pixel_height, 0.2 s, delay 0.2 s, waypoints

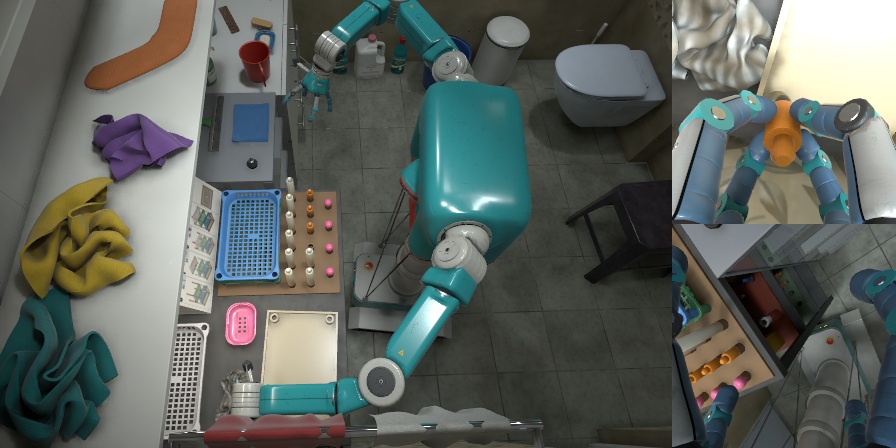R -74 1088 915, -34 92 -18, 92 37 13, 126, tips 0 -75 122, 58 0 123, 0 77 121, -58 0 123. L -175 1212 45, 0 100 0, 47 0 88, 17, tips 0 14 123, 16 0 123, 0 -16 123, -15 0 122. Base. Camera 1316, 1 91 42, 100 -1 0

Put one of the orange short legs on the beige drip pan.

R306105228501500499500t500500500i499500500m500500500r501500500 L263418071500500500485t500490495i487502493m500512494r511502495 B500500500
